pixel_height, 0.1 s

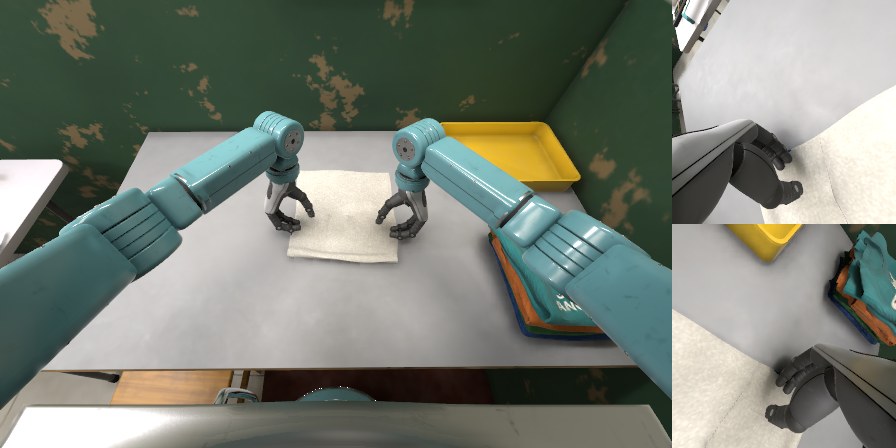R 119 561 374, -56 83 -4, 80 53 -28, 28, tips 15 26 124, 22 68 125, 4 68 125. L -78 561 393, 56 83 -5, 80 -53 28, 27, tips 15 -25 124, 21 -68 125, 4 -68 125. Base. Head 0 56. Camera 594, 0 83 56, 100 0 0

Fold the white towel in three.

R387223032501499499501t500500500i500500500m500500499 L302216032501500501501t500500500i500500500m500499500 B500500500 E500500
